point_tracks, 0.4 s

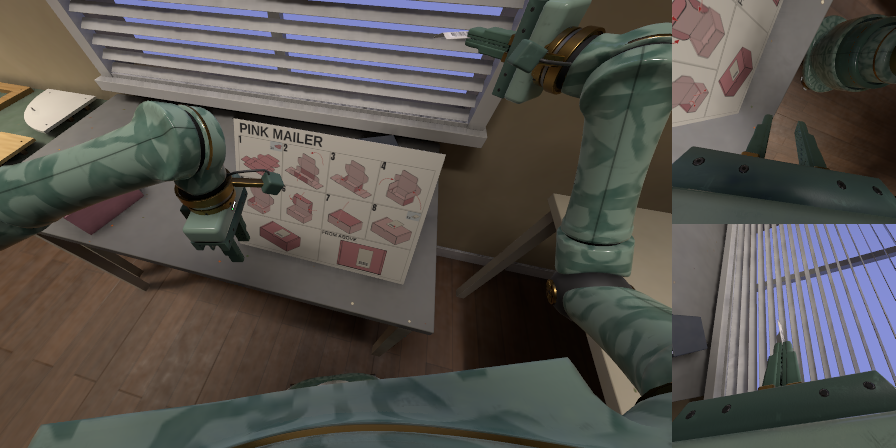R 221 -292 388, -47 -66 59, -6 -64 -76, 0. L -170 38 436, 0 61 79, -1 79 -61, 33. Base. Head -6 56. Camera 563, 0 -56 -83
0: (551.7, 56.3, 0.317)
1: (473.6, 44.3, 0.395)
2: (478.4, 28.6, 0.380)
10: (211.7, 197.6, 0.341)
11: (234.7, 257.8, 0.420)
12: (242.2, 232.6, 0.452)
base: (0.000, 0.000, 0.000)
head: (-0.106, 0.978)

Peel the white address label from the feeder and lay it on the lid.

0: (551.0, 56.2, 0.316)
1: (472.9, 44.1, 0.395)
2: (477.7, 28.5, 0.380)
10: (211.0, 197.7, 0.342)
11: (234.2, 257.9, 0.420)
12: (241.7, 232.7, 0.453)
base: (0.003, 0.035, -0.012)
